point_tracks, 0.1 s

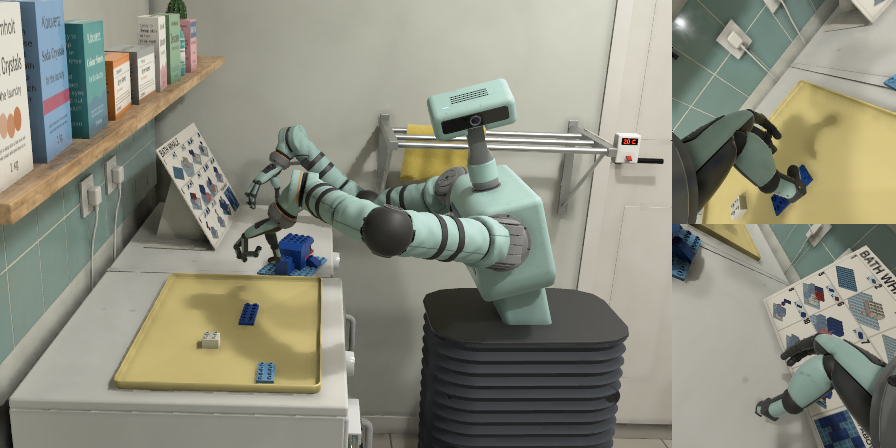R -204 -59 2188, -3 95 30, -85 13 -51, 64, tips 13 1 104, 18 78 105, 3 78 105. L -170 86 1657, -4 95 30, 100 6 -8, 28, tips 13 -12 91, 13 -69 92, 5 -37 62. Base. Camera 1527, 4 -95 -30
0: (264.0, 161.5, 2.152)
1: (277.0, 200.7, 2.209)
2: (250.7, 204.2, 2.166)
3: (0.013, 0.001, 0.104)
4: (0.018, 0.078, 0.105)
5: (0.003, 0.078, 0.105)
10: (257.2, 209.6, 1.620)
11: (267.8, 263.2, 1.655)
12: (246.0, 261.7, 1.659)
13: (0.013, -0.012, 0.091)
14: (0.013, -0.069, 0.092)
15: (0.005, -0.037, 0.062)
base: (0.000, 0.000, 0.000)

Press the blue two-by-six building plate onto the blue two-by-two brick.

0: (264.0, 161.5, 2.152)
1: (277.0, 200.7, 2.209)
2: (250.6, 204.2, 2.166)
3: (0.012, 0.000, 0.104)
4: (0.018, 0.077, 0.106)
5: (0.003, 0.077, 0.105)
10: (251.4, 229.9, 1.600)
11: (262.4, 283.6, 1.636)
12: (240.4, 282.6, 1.637)
14: (0.013, -0.067, 0.091)
15: (0.005, -0.036, 0.062)
